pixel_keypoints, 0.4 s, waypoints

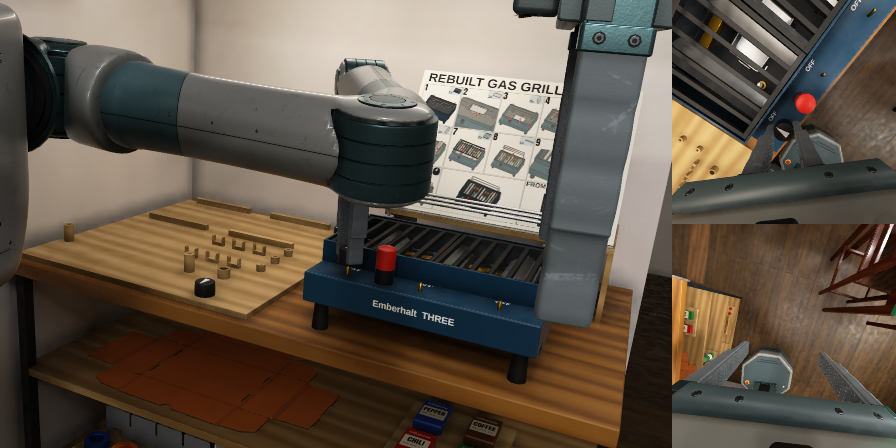R 124 16 368, -8 96 27, -29 24 -92, 128. L 21 43 1054, -7 96 28, 35 29 -89, 34. Base. Camera 468, 8 -96 -27

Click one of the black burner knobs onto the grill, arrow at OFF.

R766203500722494500727613500 L518439504517557508507543500 B500500500
